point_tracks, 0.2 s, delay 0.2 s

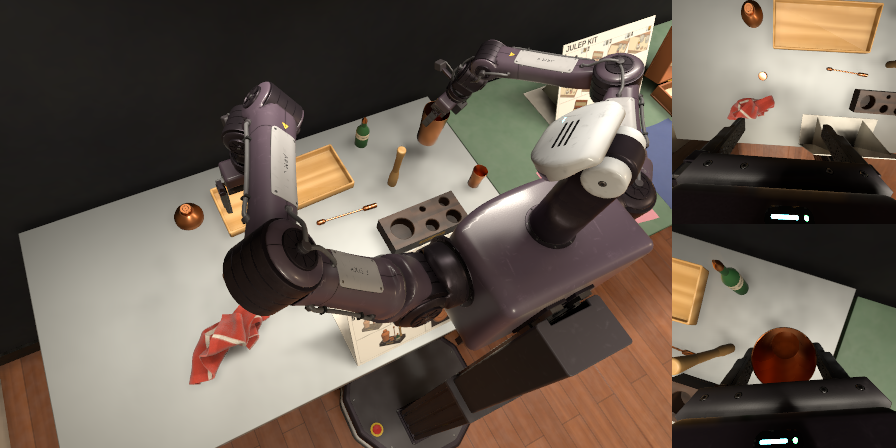R 301 -334 1417, -28 26 92, 67 -64 38, 79. L -162 -56 956, -6 47 88, 90 -35 25, 110. Base. Camera 1260, 6 -47 -88
0: (454.6, 92.5, 1.307)
1: (424.5, 122.1, 1.398)
2: (443.6, 104.3, 1.436)
10: (249.9, 161.2, 0.850)
11: (285.3, 185.4, 0.972)
12: (225.2, 206.5, 0.940)
base: (0.000, 0.000, 0.000)

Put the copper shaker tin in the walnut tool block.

0: (453.9, 114.3, 1.244)
1: (424.2, 144.9, 1.334)
2: (438.9, 125.5, 1.371)
10: (249.6, 161.1, 0.851)
11: (285.0, 185.3, 0.972)
12: (224.9, 206.4, 0.940)
